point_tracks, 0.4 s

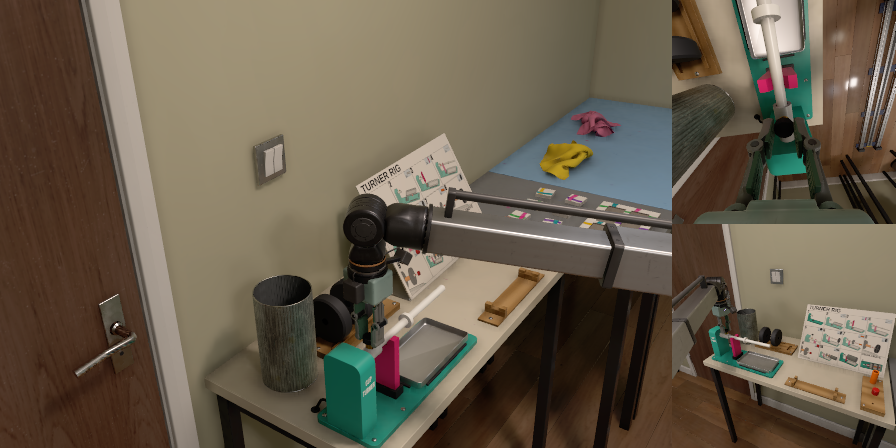R 60 196 1251, 5 89 45, 72 28 -63, 25. Camera 915, -5 -89 -45
0: (366.8, 275.2, 1.197)
1: (359.3, 328.0, 1.265)
2: (378.0, 337.4, 1.237)

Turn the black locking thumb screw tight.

0: (366.8, 275.0, 1.196)
1: (366.2, 326.4, 1.267)
2: (371.1, 338.8, 1.233)
